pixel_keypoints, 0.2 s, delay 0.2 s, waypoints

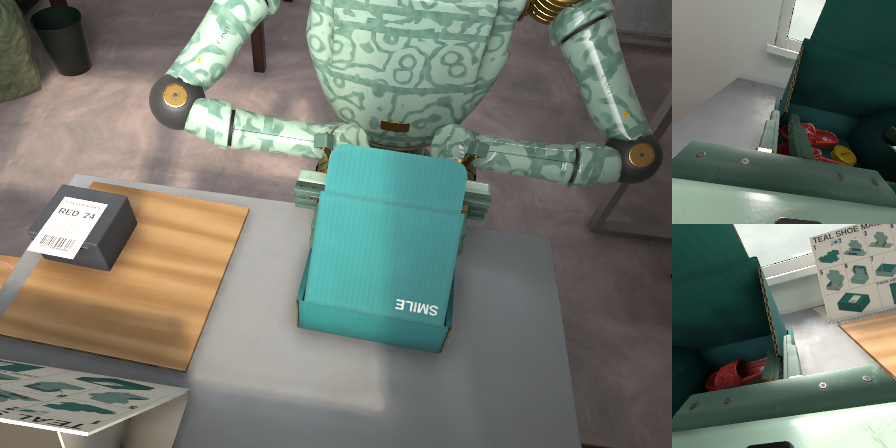R -27 25 826, -19 79 -58, -98 -17 9, 2. L 178 32 829, -18 80 -58, -98 -17 8, 14. Base. Camera 1557, 4 -64 -77

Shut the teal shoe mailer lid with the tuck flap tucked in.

R496437499486525501476522501 L638425513624507514646513514 B500500500
